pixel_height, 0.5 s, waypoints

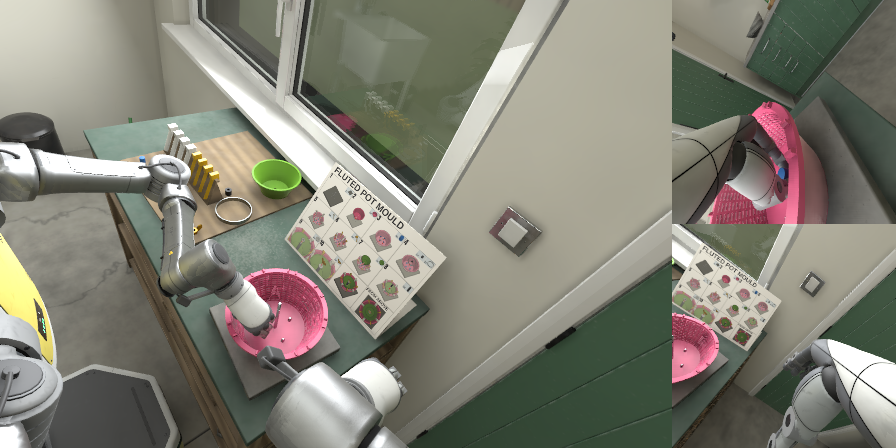R 136 534 171, 0 100 0, 79 0 62, 104, tips 9 -10 133, 25 112 135, 6 113 135, -11 113 131. L -9 803 420, 27 92 27, -75 2 66, 3, tips 16 -37 134, 17 -64 135, 7 -49 68, -11 -47 60. Base. Camera 867, 15 70 70, 98 -22 0

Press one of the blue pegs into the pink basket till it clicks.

R346405333500500500500m500500500 L260324072500500500497t502484495i503516494m500500500r500501500
